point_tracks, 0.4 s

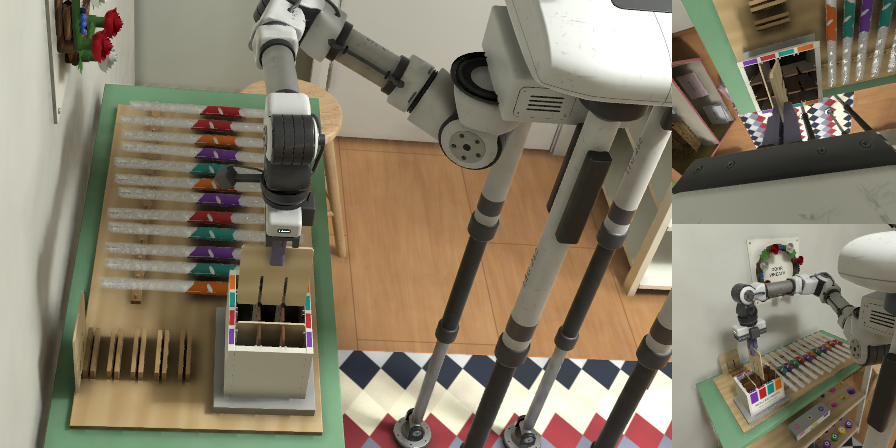R -87 46 1533, -12 71 69, -6 -70 71, 2. Base. Camera 1366, 13 -71 -69
0: (283.2, 194.9, 1.450)
1: (276.2, 259.7, 1.525)
2: (275.9, 248.7, 1.541)
base: (0.000, 0.000, 0.000)

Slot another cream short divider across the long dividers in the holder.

0: (280.2, 217.4, 1.480)
1: (273.5, 279.3, 1.556)
2: (273.3, 269.4, 1.571)
